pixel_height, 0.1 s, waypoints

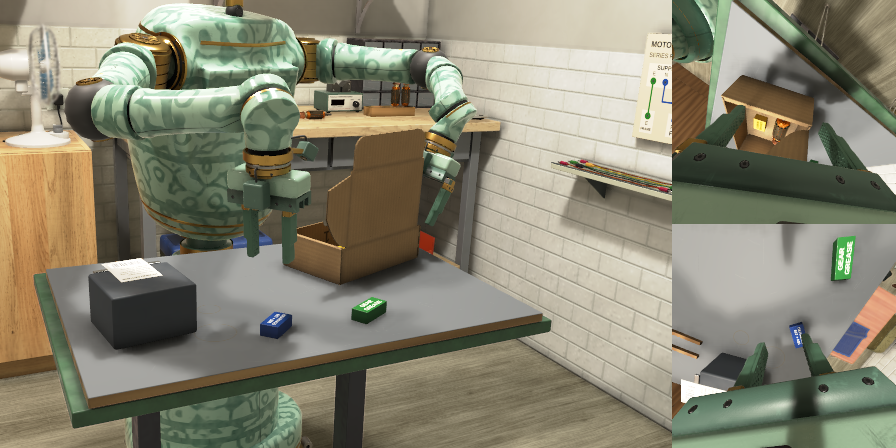R -82 327 992, 3 100 7, 91 0 -41, 48. L 156 351 1358, -38 90 -22, 73 15 -67, 103. Base. Camera 453, 1 27 96, 100 -4 0

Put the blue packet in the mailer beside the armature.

R276287081498494500500 L407208103499500500500 B500500500
